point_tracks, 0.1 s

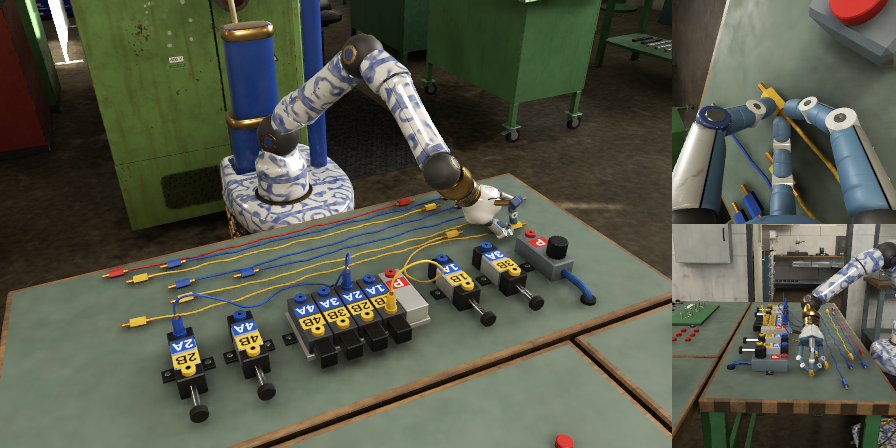R 388 4 1265, 70 44 57, -62 76 18, 9, tips 0 -18 147, 10 3 145, -10 3 145. Base. Camera 701, -3 -85 -53
0: (476.6, 200.7, 1.197)
1: (510.3, 220.0, 1.262)
2: (501.5, 229.8, 1.267)
3: (0.000, -0.018, 0.147)
4: (0.010, 0.003, 0.145)
5: (-0.010, 0.003, 0.145)
base: (0.000, 0.000, 0.000)

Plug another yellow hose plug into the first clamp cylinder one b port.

0: (476.5, 200.9, 1.197)
1: (508.8, 221.8, 1.263)
2: (502.8, 228.5, 1.267)
3: (0.000, -0.017, 0.147)
4: (0.002, 0.004, 0.143)
5: (-0.003, 0.005, 0.142)
base: (0.000, 0.000, -0.001)
